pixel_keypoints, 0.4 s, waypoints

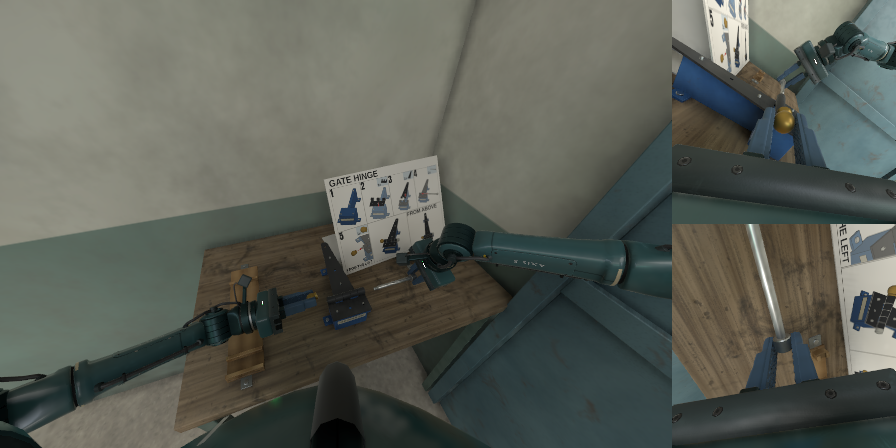R 217 144 617, -10 52 85, -31 -83 47, 18. L -63 180 541, 95 -21 25, 30 26 -92, 22. Base. Camera 574, 0 -77 -64

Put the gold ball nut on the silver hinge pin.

R598552500578582507575571493 L422632500473608521474611480 B500500500
